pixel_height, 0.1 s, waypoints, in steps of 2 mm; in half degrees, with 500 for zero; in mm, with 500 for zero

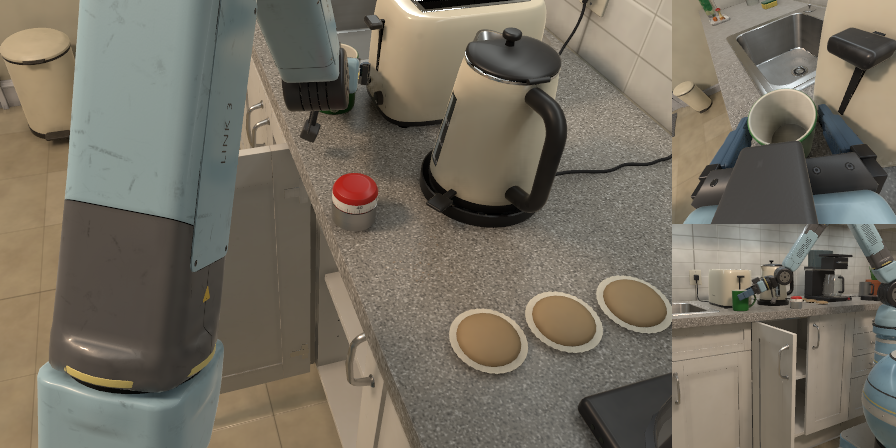R 12 509 904, 11 42 90, 99 0 -12, 94. Camera 1489, 2 69 72, 100 -3 0

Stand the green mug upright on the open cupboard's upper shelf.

R333068490500500500460
